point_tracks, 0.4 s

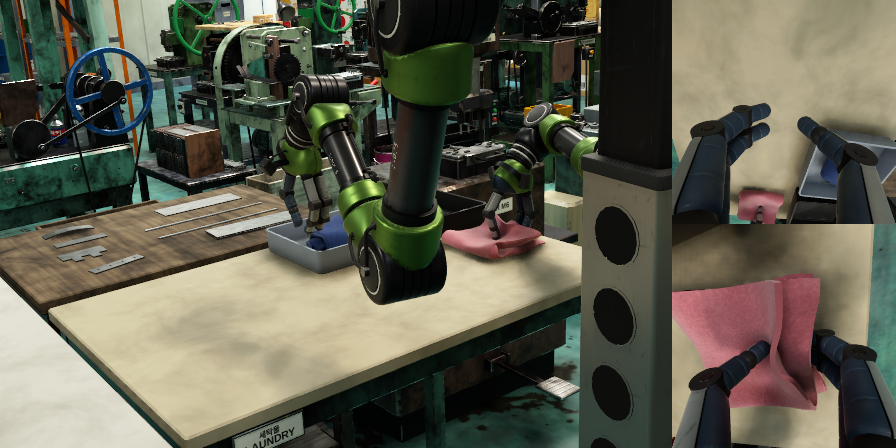R 353 18 1759, -8 97 22, 89 -3 46, 29, tips 0 -23 145, 12 22 147, -12 24 147. L -54 -6 1484, 7 95 30, -62 -19 76, 28, tips 0 23 145, 12 -22 147, -12 -22 147. Base. Camera 581, -7 -95 -29
0: (512.1, 175.0, 1.732)
1: (495.4, 232.1, 1.747)
2: (514.0, 231.3, 1.770)
3: (0.000, -0.023, 0.145)
4: (0.012, 0.022, 0.147)
5: (-0.012, 0.024, 0.147)
10: (298.7, 153.1, 1.448)
11: (296.3, 217.3, 1.502)
12: (312.7, 222.5, 1.466)
13: (0.000, 0.023, 0.145)
14: (0.012, -0.022, 0.147)
15: (-0.012, -0.022, 0.147)
base: (0.000, 0.000, 0.000)

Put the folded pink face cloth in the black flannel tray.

0: (508.4, 170.7, 1.722)
1: (494.8, 228.1, 1.741)
2: (508.0, 227.5, 1.757)
3: (0.000, -0.016, 0.146)
4: (0.012, 0.013, 0.147)
5: (-0.012, 0.015, 0.146)
10: (298.6, 153.2, 1.449)
11: (296.3, 217.3, 1.503)
12: (312.7, 222.5, 1.466)
14: (0.012, -0.023, 0.147)
15: (-0.012, -0.023, 0.147)
